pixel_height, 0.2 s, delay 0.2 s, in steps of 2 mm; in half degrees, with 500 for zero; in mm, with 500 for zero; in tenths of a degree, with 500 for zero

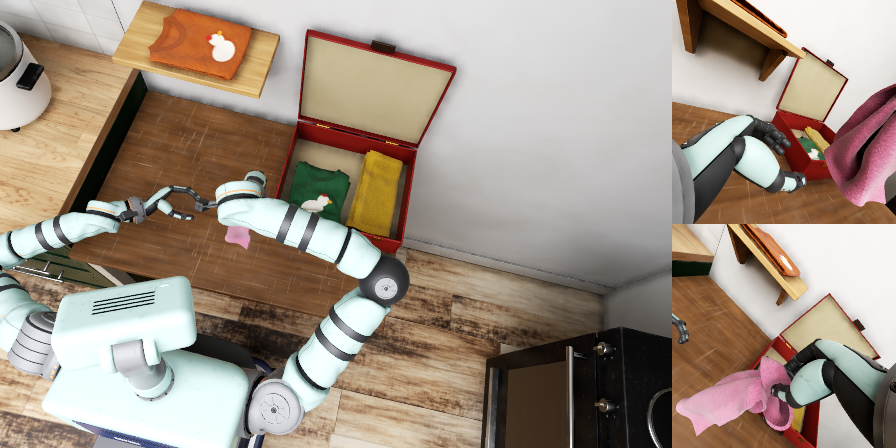R -71 884 422, 0 100 0, 23 0 97, 5, tips 11 32 103, 14 51 104, 2 50 104. L -233 1046 464, 92 32 -22, -23 0 -97, 37, tips 12 -14 105, 18 -64 105, 3 -63 105. Base. Camera 2036, 11 92 38, 99 -12 0

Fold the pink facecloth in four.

R253197576500500500495t505526487i502483492m501491496 L192207495500500500501t500501500i500500500m500500500 B500500500
